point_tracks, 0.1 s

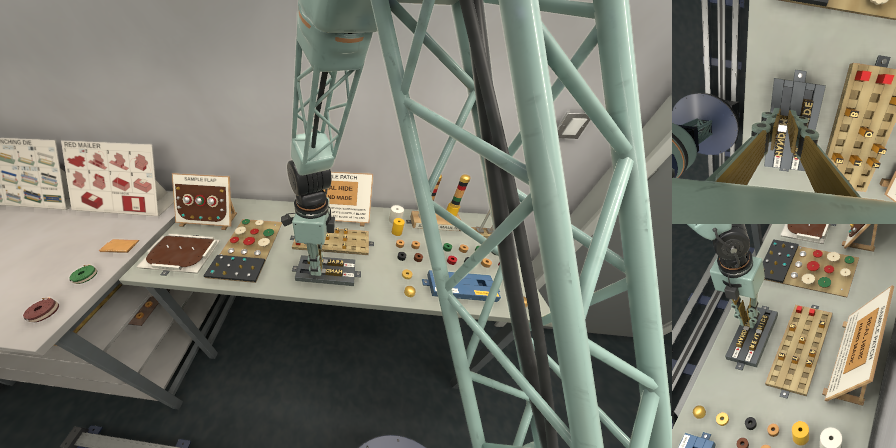R -65 142 774, 0 76 65, 11 -64 76, 16. Camera 660, 0 -76 -65
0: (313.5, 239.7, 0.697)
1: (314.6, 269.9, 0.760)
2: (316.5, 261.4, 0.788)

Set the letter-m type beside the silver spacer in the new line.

0: (313.8, 239.7, 0.697)
1: (315.0, 269.6, 0.761)
2: (316.7, 261.7, 0.787)
